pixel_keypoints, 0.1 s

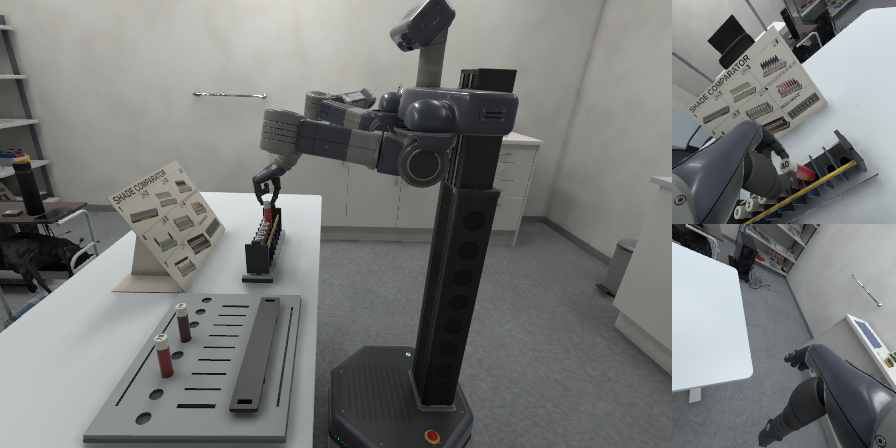R 20 -360 1612, -4 92 38, -78 -27 57, 96, tips 15 -12 123, 21 106 124, 4 106 125, -13 107 122, -28 104 102. L -223 -72 1140, -4 92 39, 100 2 4, 9, tips 15 -30 124, 15 -62 125, 6 -45 63, -10 -42 56, -22 -42 51. Base. Camera 550, 4 -92 -38

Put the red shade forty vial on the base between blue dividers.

R505341500t500500500 L429423509434475509428476509t501490497i501509498m500500500r500500500l501501500 B500500500
